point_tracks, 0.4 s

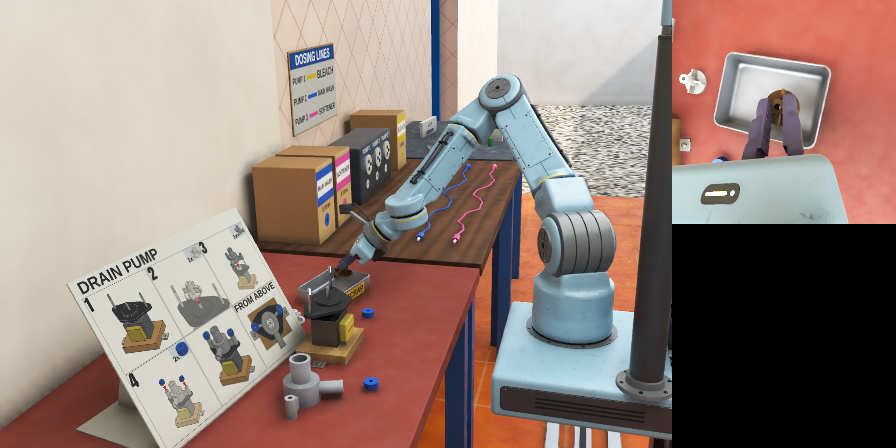R 20 88 1599, -70 61 36, 21 -31 93, 14. Base. Camera 643, -5 -95 -30
0: (381.5, 229.3, 1.555)
1: (342.2, 263.8, 1.583)
2: (345.0, 258.5, 1.614)
base: (0.000, 0.000, 0.000)

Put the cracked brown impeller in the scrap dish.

0: (381.0, 246.9, 1.568)
1: (342.6, 279.7, 1.602)
2: (344.3, 276.4, 1.621)
